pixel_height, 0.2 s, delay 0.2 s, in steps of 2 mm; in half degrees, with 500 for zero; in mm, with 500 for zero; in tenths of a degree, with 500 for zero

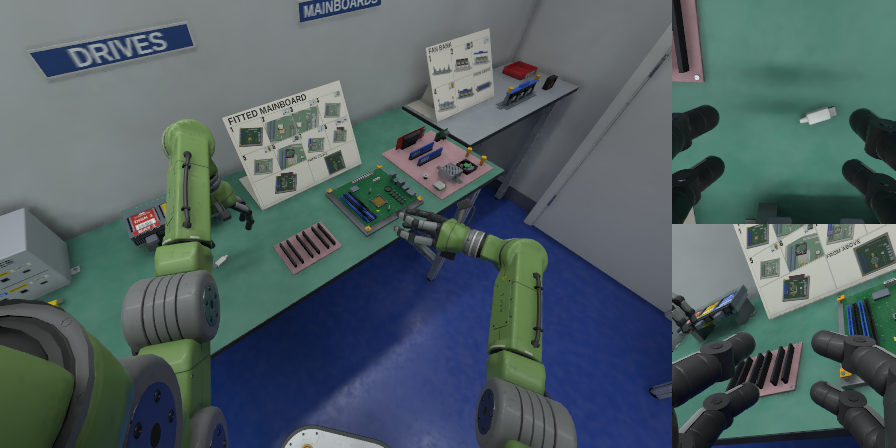R 171 550 476, -79 20 57, 59 48 65, 34, tips 19 -25 147, 18 25 147, -18 25 146, -18 -25 147. L -272 569 462, 0 100 0, -81 0 -59, 80, tips 19 48 147, 18 -48 147, -18 -48 147, -18 48 147. Base. Camera 1565, 0 76 65, 100 0 0

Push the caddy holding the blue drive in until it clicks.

done
